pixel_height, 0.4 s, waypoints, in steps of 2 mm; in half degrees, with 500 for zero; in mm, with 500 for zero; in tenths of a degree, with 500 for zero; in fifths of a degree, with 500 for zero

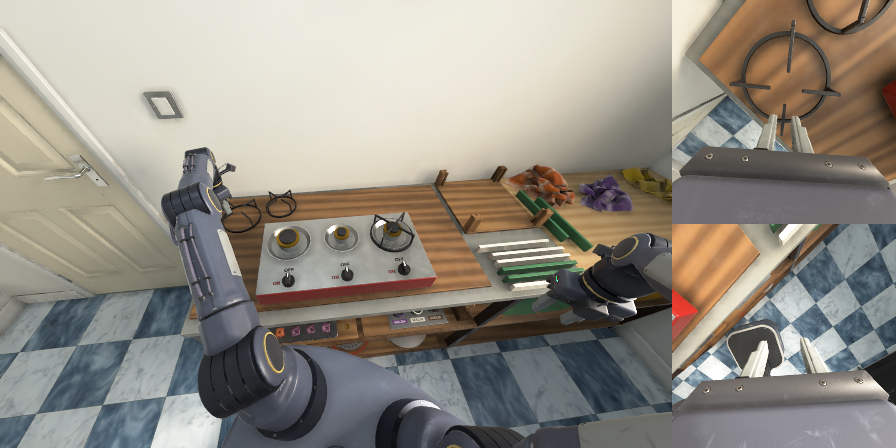R 498 522 190, 0 100 0, 87 0 -49, 46. L -435 625 631, 0 100 0, 78 0 -63, 20. Base. Head 19 48. Camera 1546, 0 75 66, 100 0 0

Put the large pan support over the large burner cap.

R565317512500500500500 L225208461 B500500500 E499500
